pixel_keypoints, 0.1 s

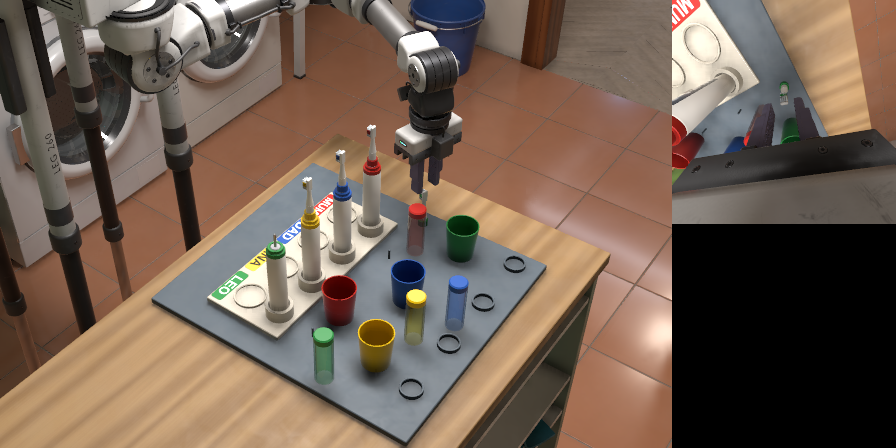R 154 -74 1663, 1 75 66, 79 -41 46, 28. Base. Camera 1151, -1 -75 -66

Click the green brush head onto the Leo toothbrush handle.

R591351501577444501598428501 B500500500
